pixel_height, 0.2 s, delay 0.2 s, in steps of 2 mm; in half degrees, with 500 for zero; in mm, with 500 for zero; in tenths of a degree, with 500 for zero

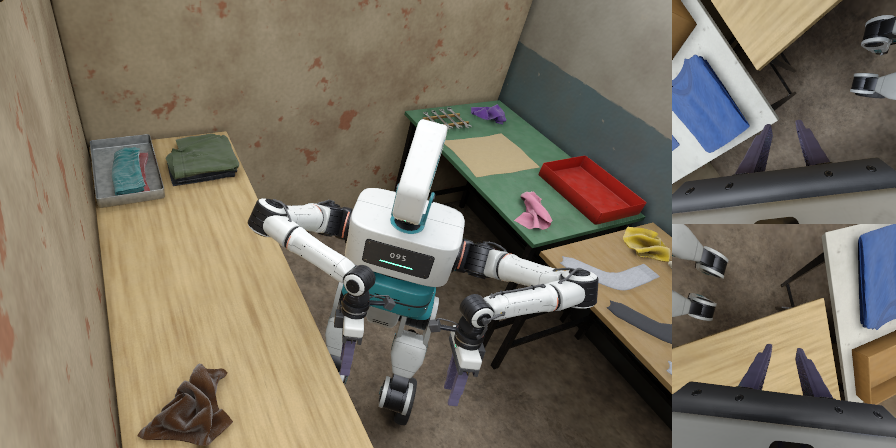R 150 1133 752, -2 97 -25, -5 -25 -97, 44. L 422 1133 685, -1 97 -25, 5 25 97, 44. Base. Camera 2134, 7 66 75, 99 -11 0

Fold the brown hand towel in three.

R344362501500500500500 L450391501500500500500 B535496354
